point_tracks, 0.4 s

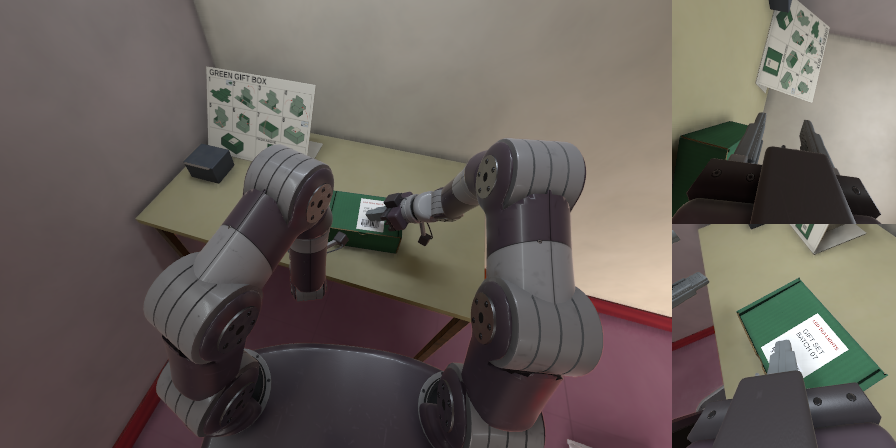R 101 -24 775, -63 8 77, 54 -67 51, 0. L -94 -33 721, -17 -69 71, -3 -71 -70, 50. Base. Head 6 53. Camera 719, 0 -60 -80
0: (406.8, 209.2, 0.682)
1: (369.4, 216.7, 0.770)
2: (372.8, 211.9, 0.780)
10: (302.9, 244.8, 0.636)
11: (297.2, 200.0, 0.696)
12: (300.4, 220.2, 0.745)
base: (0.000, 0.000, 0.000)
head: (0.098, 0.921)

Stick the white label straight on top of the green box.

0: (405.0, 217.6, 0.691)
1: (368.2, 224.1, 0.779)
2: (371.6, 219.4, 0.789)
10: (302.9, 244.7, 0.637)
11: (297.1, 200.0, 0.697)
12: (300.3, 220.2, 0.746)
